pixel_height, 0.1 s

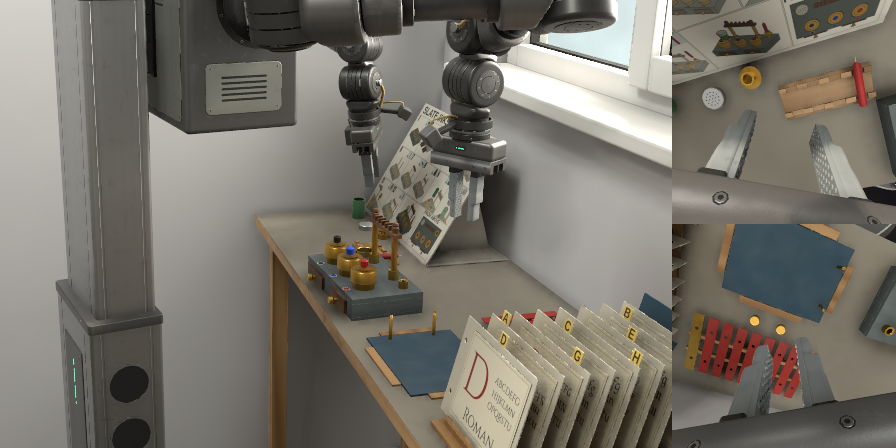R 217 448 1498, 0 100 0, -77 0 64, 22. L 92 539 2048, 16 98 8, -21 11 -97, 48. Base. Camera 701, 1 30 95, 100 -3 0

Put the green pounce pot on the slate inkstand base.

R463210252 L368173152498478494500 B500500500
